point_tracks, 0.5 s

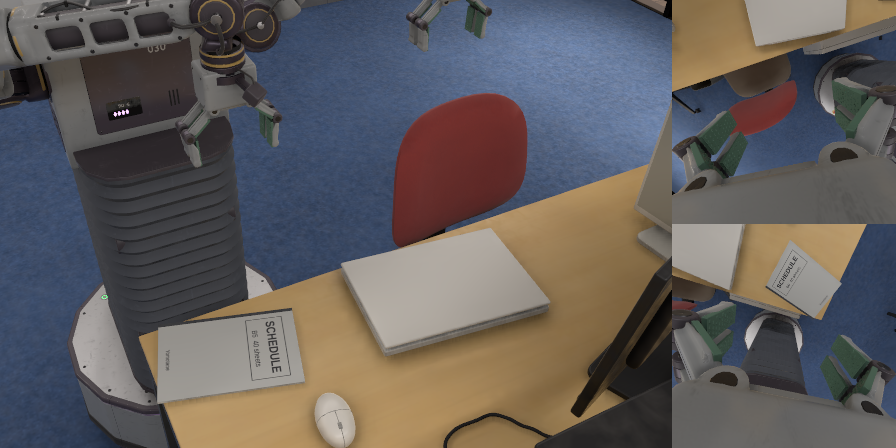R -162 -117 1132, 0 77 63, -90 28 -35, 112. L 207 -344 1356, 0 77 63, -90 28 -35, 112. Camera 1013, 0 -77 -63
0: (223.9, 78.3, 1.056)
1: (270.3, 137.5, 1.155)
2: (190.2, 158.2, 1.109)
10: (452.5, -25.0, 1.281)
11: (415.4, 45.6, 1.334)
12: (475.1, 32.0, 1.379)

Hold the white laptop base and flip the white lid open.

0: (222.2, 88.1, 1.079)
1: (245.4, 151.0, 1.164)
2: (216.6, 159.0, 1.148)
10: (453.9, -16.8, 1.317)
11: (413.1, 49.7, 1.357)
12: (474.9, 46.4, 1.401)
